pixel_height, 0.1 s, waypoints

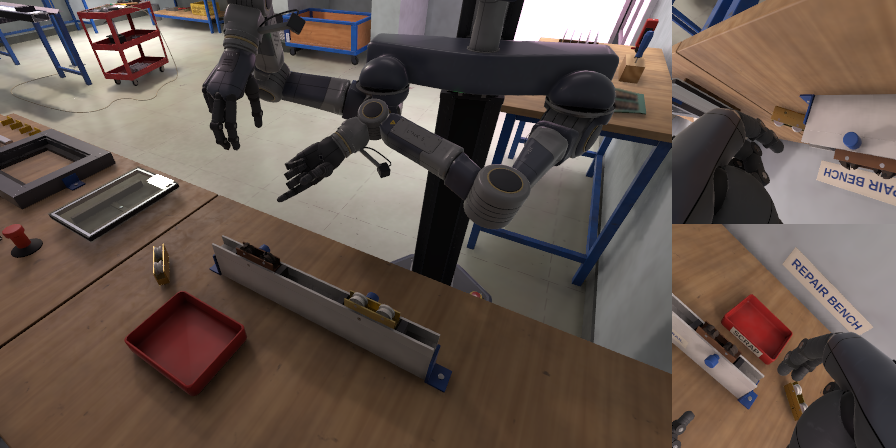R -180 296 623, 1 100 1, -37 1 -93, 78, tips 15 0 124, 24 90 125, 6 94 125, -10 40 66, -22 39 60. L -98 413 598, -55 -3 -83, 60 -71 -37, 54, tips 15 1 124, 16 -93 125, 6 -44 74, -10 -40 66, -21 -39 60. Base. Camera 575, -2 65 76, 100 2 0

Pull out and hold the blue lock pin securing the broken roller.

R244143265499495501487t500509500i500492500m500491500r500499500l501500500 L292195146500500500492t500493500i500508500m501500501r500500500l500500501 B500500500
